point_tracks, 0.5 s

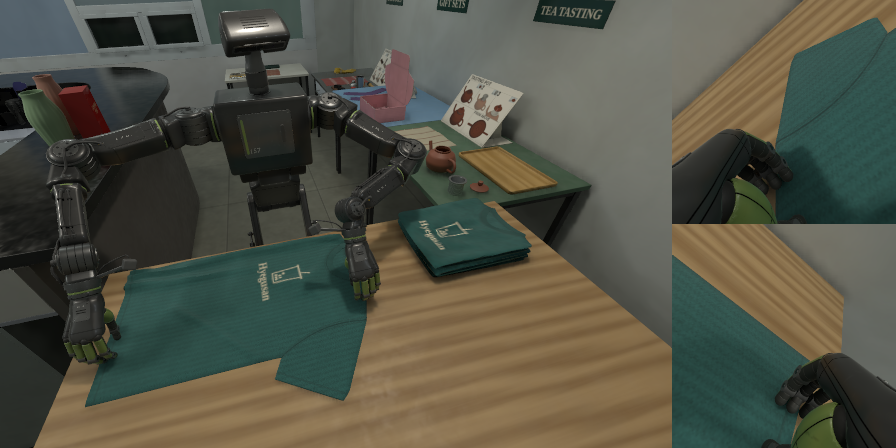R -536 291 722, 3 78 62, 25 60 -76, 34, tips 15 22 124, 21 71 125, 4 71 125, -12 72 122, -28 74 109. L 55 180 834, 3 78 62, -25 -60 76, 34, tips 15 -22 124, 21 -71 125, 4 -71 125, -13 -72 122, -28 -74 109. Base. Camera 1488, -3 -78 -63
0: (84.9, 314.7, 0.647)
1: (115.6, 334.3, 0.743)
2: (108.5, 354.8, 0.701)
3: (0.015, 0.022, 0.124)
4: (0.021, 0.071, 0.125)
5: (0.004, 0.071, 0.125)
6: (-0.012, 0.072, 0.122)
7: (-0.028, 0.074, 0.109)
10: (355.4, 257.3, 0.759)
11: (352.1, 280.7, 0.855)
12: (358.0, 295.5, 0.814)
13: (0.015, -0.022, 0.124)
14: (0.021, -0.071, 0.125)
15: (0.004, -0.071, 0.125)
16: (-0.013, -0.072, 0.122)
17: (-0.028, -0.074, 0.109)
base: (0.000, 0.000, 0.000)

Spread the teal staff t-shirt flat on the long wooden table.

0: (86.5, 316.7, 0.651)
1: (116.9, 336.0, 0.747)
2: (109.9, 356.4, 0.705)
3: (0.015, 0.023, 0.124)
5: (0.004, 0.072, 0.125)
7: (-0.028, 0.075, 0.109)
10: (355.4, 259.2, 0.764)
11: (352.0, 282.2, 0.860)
12: (357.9, 297.0, 0.819)
